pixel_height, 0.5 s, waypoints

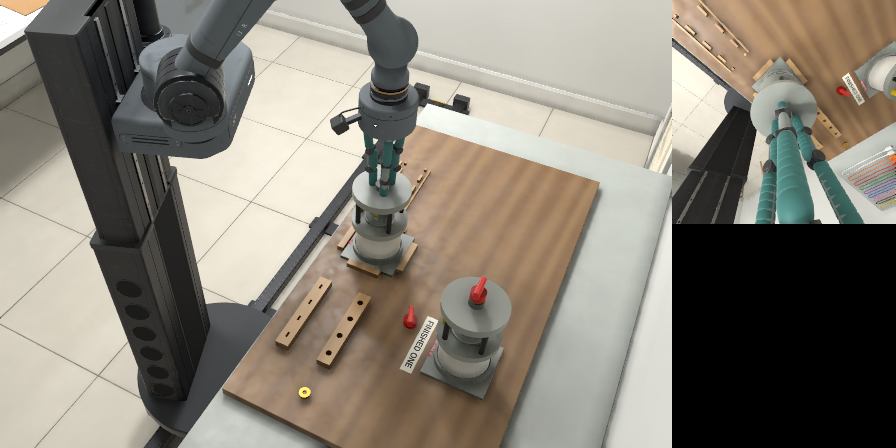R 87 866 946, 0 100 0, 89 0 -46, 24. Base. Camera 1070, 0 72 70, 100 0 0

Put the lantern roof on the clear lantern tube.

R382182203499500500515 B500500500
